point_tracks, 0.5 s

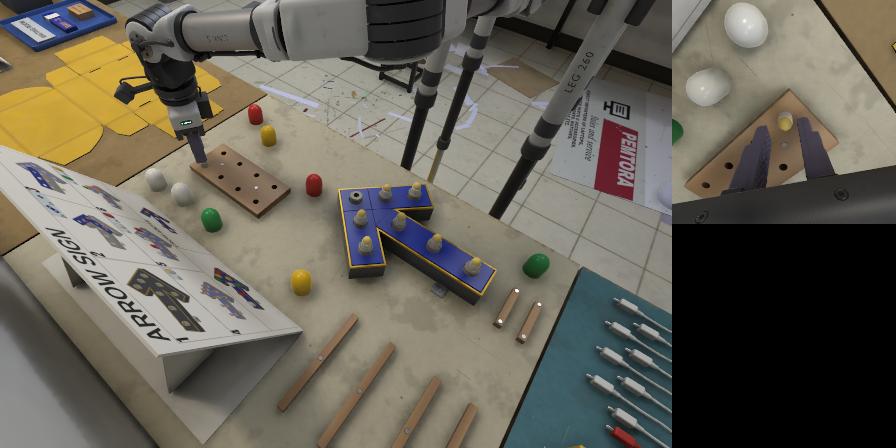R -270 -145 713, -3 60 80, -36 -75 55, 27. Base. Camera 548, 4 -60 -80
0: (178.7, 95.6, 0.617)
1: (199.7, 157.3, 0.699)
2: (196.1, 141.9, 0.726)
base: (0.000, 0.000, 0.000)

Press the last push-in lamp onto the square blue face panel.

0: (183.4, 107.7, 0.637)
1: (203.3, 166.3, 0.720)
2: (199.6, 151.0, 0.746)
